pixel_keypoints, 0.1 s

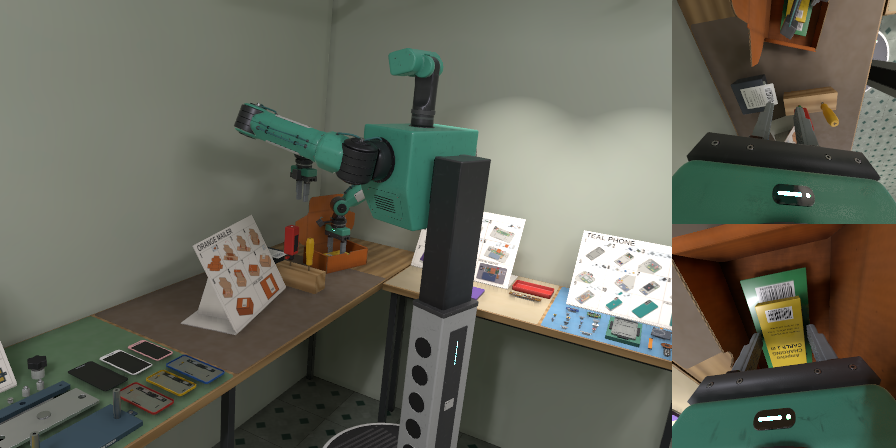R 0 126 2385, -7 96 26, -66 -24 71, 65. L -132 -103 2190, -7 96 27, 66 25 -71, 30. Base. Camera 801, 7 -96 -26

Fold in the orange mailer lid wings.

R503486496506530498494523494 L467414500470461500462457500 B500500500
